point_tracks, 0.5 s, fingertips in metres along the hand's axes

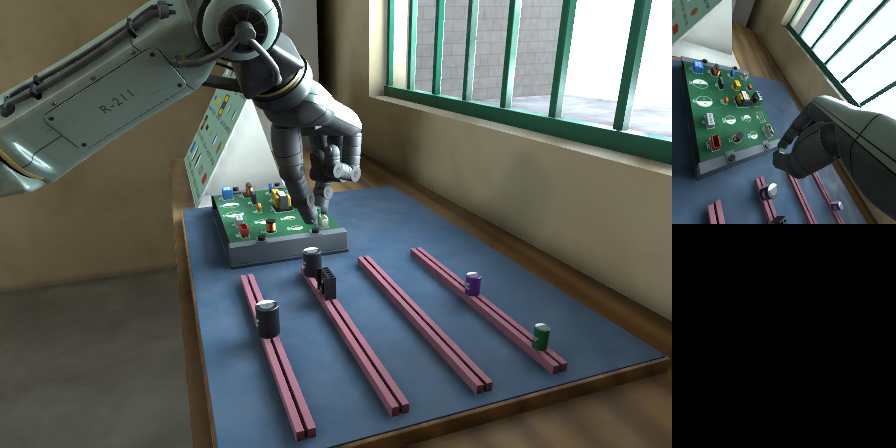R -25 -24 622, 7 91 41, 51 -38 77, 0, tips 20 42 148, 22 69 150, 8 53 78, -13 51 69. Base. Camera 291, -2 -94 -35
0: (306.5, 106.9, 0.573)
1: (310.6, 206.9, 0.614)
2: (319.5, 201.1, 0.629)
3 thumb: (0.020, 0.042, 0.148)
4 index: (0.022, 0.069, 0.150)
5 middle: (0.008, 0.053, 0.078)
6 ring: (-0.013, 0.051, 0.069)
base: (0.000, 0.000, 0.000)

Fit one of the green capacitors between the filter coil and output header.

0: (292.0, 114.6, 0.621)
1: (296.0, 206.3, 0.664)
2: (297.1, 200.4, 0.682)
3 thumb: (0.020, 0.048, 0.147)
4 index: (0.023, 0.063, 0.149)
5 middle: (0.008, 0.053, 0.079)
